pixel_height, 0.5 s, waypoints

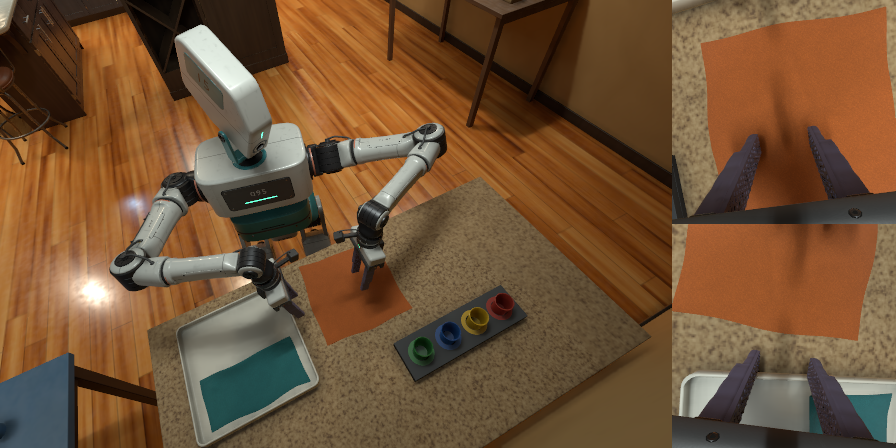R -195 916 372, 23 97 -1, 37 -10 -92, 56. L -5 916 450, -16 97 -18, -38 10 92, 56. Base. Camera 995, -7 81 58, 100 8 0

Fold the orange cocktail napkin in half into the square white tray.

R319293051510501504500 L380269050511501504500 B500500500
